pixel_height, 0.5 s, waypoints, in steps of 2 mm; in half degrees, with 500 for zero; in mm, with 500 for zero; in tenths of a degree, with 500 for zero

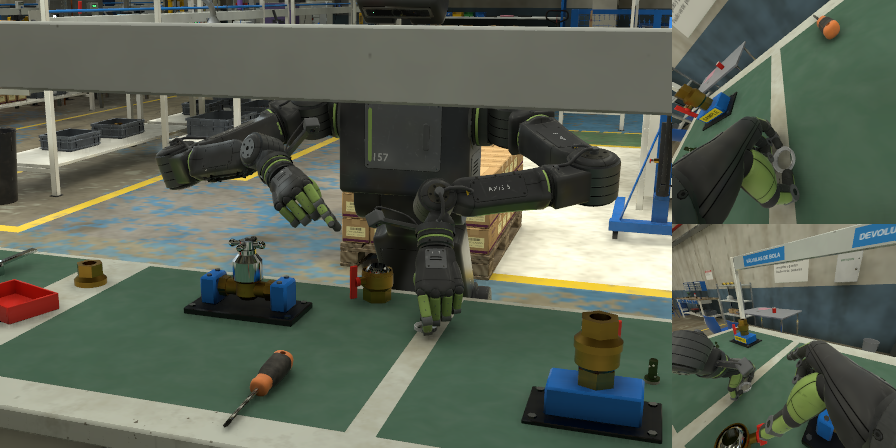R -5 377 1496, 65 70 -28, -8 -30 -95, 72, tips 15 -13 123, 15 106 124, 6 44 74, -10 40 66, -21 39 60. L 149 534 1395, 0 100 0, 4 0 100, 20, tips 17 -22 106, 17 -70 107, 6 -43 67, -10 -40 59, -21 -40 54. Base. Camera 1410, 0 24 97, 100 0 0

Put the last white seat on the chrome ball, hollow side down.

R336210529490497480474t500520496i500485501m500500500r500500500l500500500 L424313453505498506485t500498499i500503499m500499498r500498498l500500499 B500500500
